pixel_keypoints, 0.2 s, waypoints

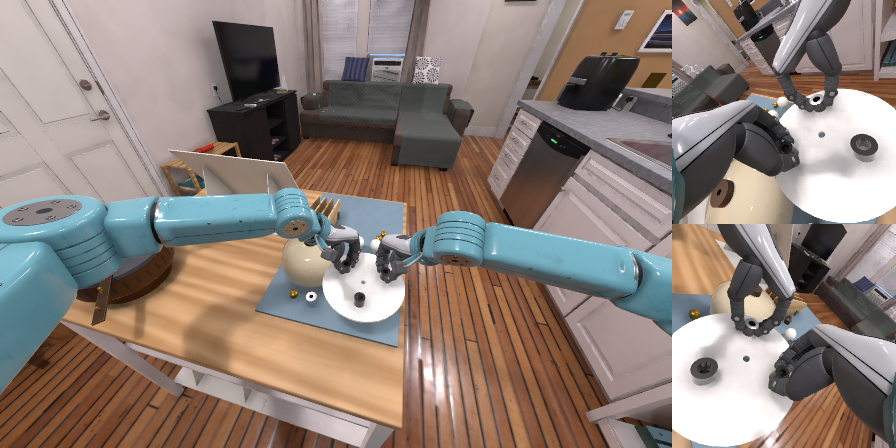R 116 115 529, -15 79 59, -25 -61 75, 15, tips 15 31 124, 21 60 125, 4 61 126. L 26 101 547, 11 83 54, -68 46 -57, 15, tips 15 -31 124, 22 -60 125, 4 -61 125. Base. Head 0 39. Camera 541, 0 -78 -63

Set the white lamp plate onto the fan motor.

R565488423550559443546548424t502521493i499488496m501492496 L502475428505546443510539430t502478493i498512495m501508496 B500500500 E500500
